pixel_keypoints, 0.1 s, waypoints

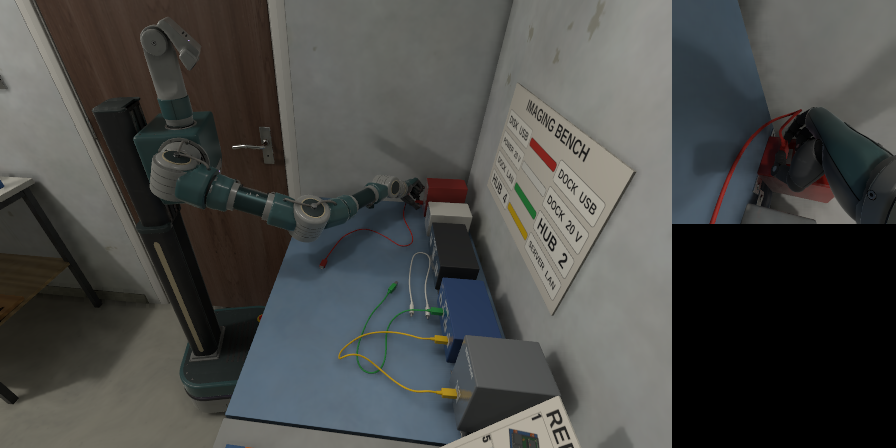R 310 -76 1214, 75 54 37, 12 -67 73, 5, tips 20 32 107, 18 59 109, 7 45 63, -10 42 56, -22 42 51. Base. Camera 1509, -1 -81 -59

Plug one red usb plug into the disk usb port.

R564439497586470500586466494t499518491i503482489m500500500r500500500l501499501 B500500500
